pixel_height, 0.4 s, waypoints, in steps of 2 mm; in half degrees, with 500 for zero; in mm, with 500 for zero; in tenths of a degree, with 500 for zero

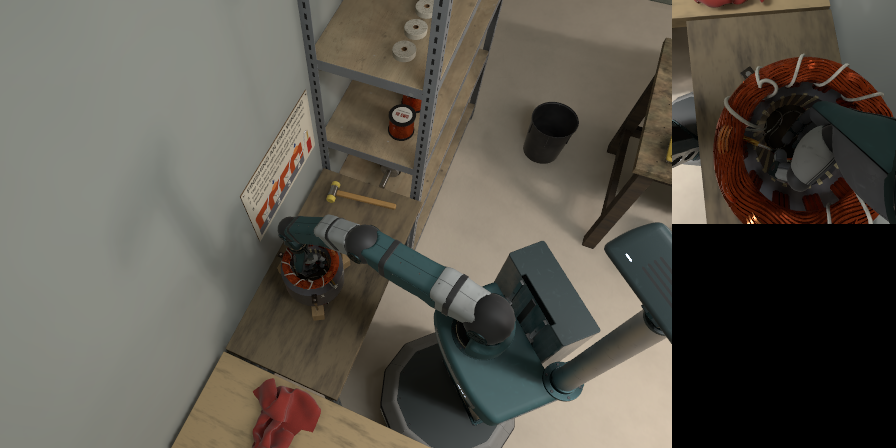R -148 1622 693, 72 69 6, -65 70 -31, 4, tips 18 33 107, 18 61 108, 6 43 74. Base. Camera 2517, -5 88 47, 100 6 0

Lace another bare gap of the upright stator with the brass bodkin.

R325273447499511493501t500499500i500500500m500500500 B500500500
